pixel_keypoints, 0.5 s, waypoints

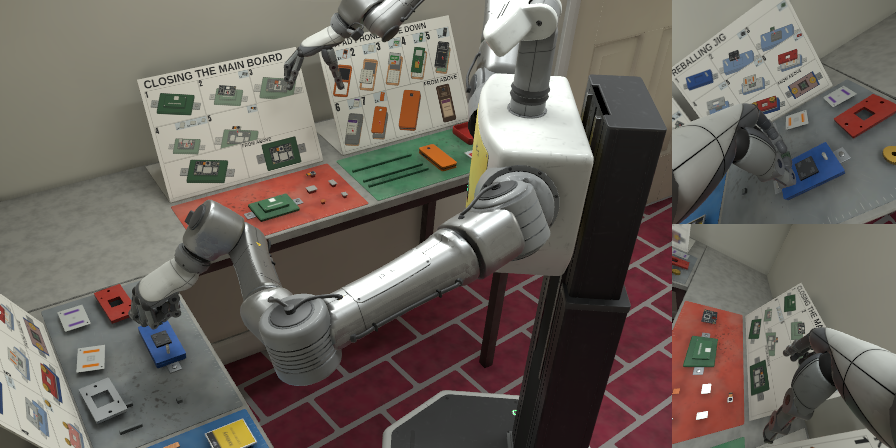R -50 -336 1947, -1 82 58, -100 -6 7, 104, tips 9 -10 133, 25 112 135, 7 113 135, -11 113 131. L -330 181 1499, -9 77 63, 85 -27 45, 0, tips 18 -39 123, 19 -64 124, 7 -47 72, -11 -44 64. Base. Camera 1096, 1 -81 -58

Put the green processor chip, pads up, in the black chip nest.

R478221499504293499453289499t500500500 L323594525331658523321664523t500495498i500505498m500500500r500500500 B500500500
